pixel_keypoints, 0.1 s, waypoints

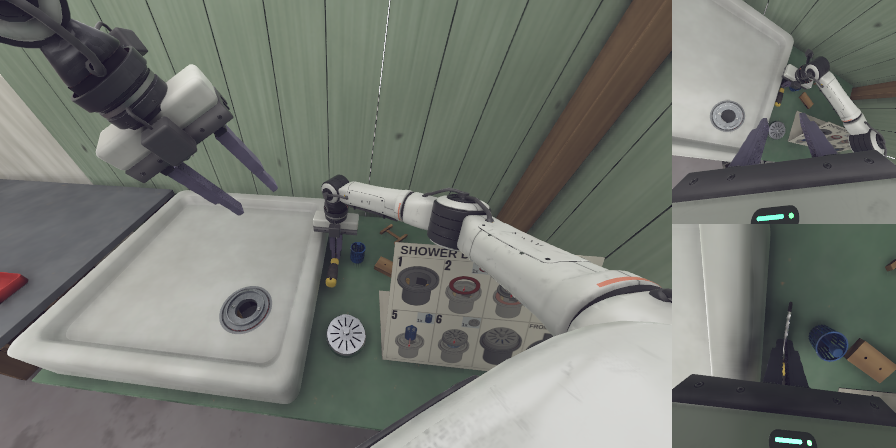R 0 102 757, 0 75 66, 99 9 -10, 5. L -136 -48 364, 34 42 84, 83 -56 -6, 58. Base. Head -25 42. Camera 621, 0 -74 -67

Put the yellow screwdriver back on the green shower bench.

R499509515497547512502548513 L350374500435434500397474500 B500500500 E501500
